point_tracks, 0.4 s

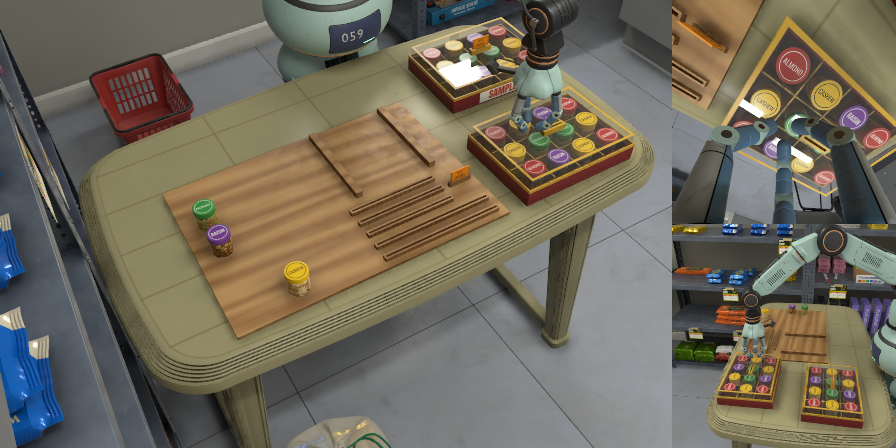R 399 -208 1438, 6 68 73, 82 -46 35, 20, tips 0 -18 146, 16 9 147, -16 9 146. Base. Camera 1048, -6 -68 -73
0: (537.9, 73.3, 1.350)
1: (521.9, 125.9, 1.431)
2: (536.0, 117.9, 1.445)
3: (0.000, -0.018, 0.146)
4: (0.016, 0.009, 0.147)
5: (-0.016, 0.009, 0.146)
base: (0.000, 0.000, 0.000)

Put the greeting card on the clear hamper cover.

0: (492.6, 87.7, 1.327)
1: (483.8, 138.9, 1.410)
2: (489.3, 133.5, 1.420)
3: (0.000, -0.008, 0.142)
4: (0.001, 0.000, 0.140)
5: (-0.003, 0.002, 0.139)
